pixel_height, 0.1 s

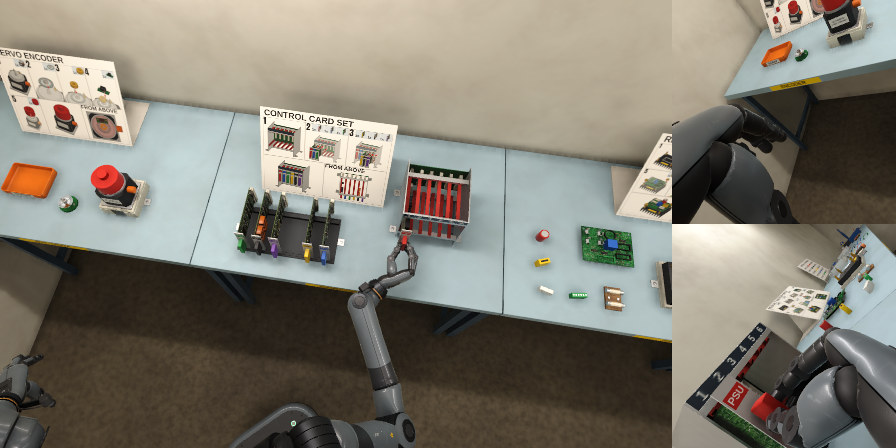R 202 1260 442, 17 -8 98, 98 -5 -17, 5, tips 17 34 123, 24 55 125, 6 55 124, -13 55 121. L -717 1135 55, 0 100 0, 55 0 -83, 96, tips 17 13 122, 29 -106 123, 6 -107 125, -18 -107 121. Base. Camera 1368, 0 93 38, 100 0 0

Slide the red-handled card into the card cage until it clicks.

R404237109500500500495t509549469i497468482m500486492r500495498 L041380232 B500500500
